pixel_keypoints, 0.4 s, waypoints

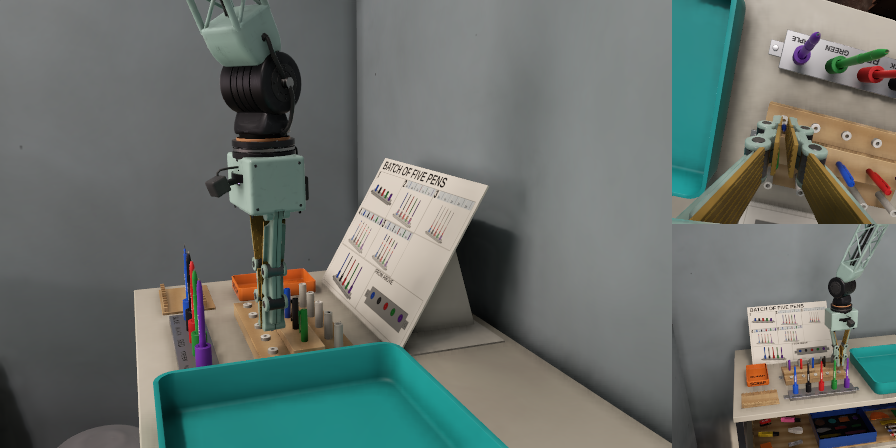R -97 134 977, 2 98 21, -41 -19 89, 7. Camera 1223, -1 -98 -21

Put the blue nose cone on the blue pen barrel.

R431470491442591494426585487
